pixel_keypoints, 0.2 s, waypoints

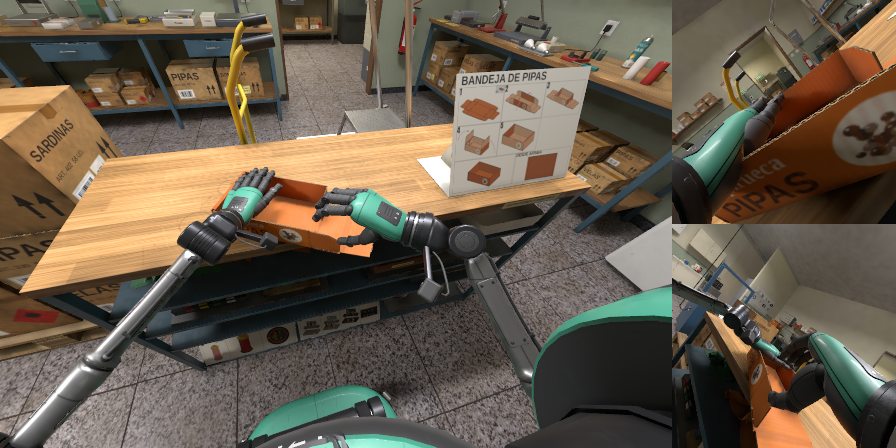R -8 8 446, -68 22 70, -61 -69 -38, 56, tips 15 12 124, 21 82 126, 4 83 125, -12 83 122, -28 85 109. L -186 -33 606, 4 17 98, -14 98 -17, 30, tips 56 -104 74, 27 -144 96, 4 -153 102, -18 -146 96, -40 -123 86. Base. Camera 1298, 3 -66 -75

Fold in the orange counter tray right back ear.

R533490537498532530471492525t500500500i500500500m500500500r500500500l500500500 L409464511427493510430471508i500503504r500501501l500500500 B500500500
